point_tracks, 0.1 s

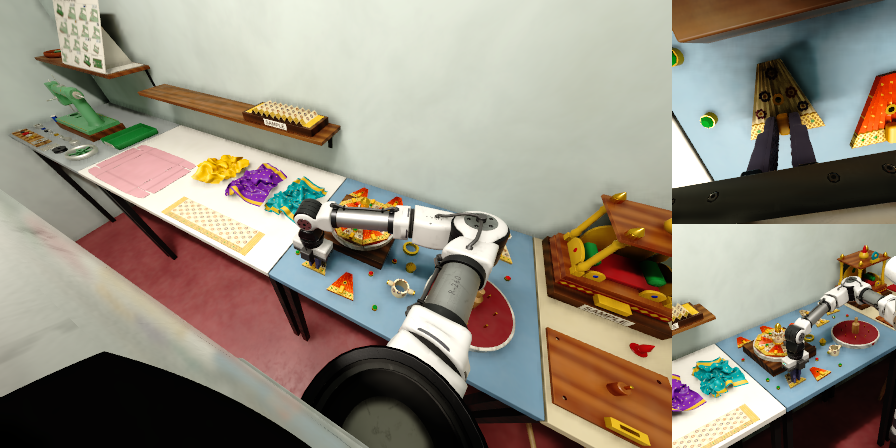R -68 127 729, 0 67 74, 89 34 -30, 13. Base. Camera 1450, 0 -67 -74
0: (311.5, 239.2, 0.640)
1: (309.8, 260.2, 0.734)
2: (318.5, 264.1, 0.724)
base: (0.000, 0.000, 0.000)

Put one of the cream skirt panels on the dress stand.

0: (311.7, 238.6, 0.638)
1: (311.7, 260.4, 0.730)
2: (317.1, 262.8, 0.723)
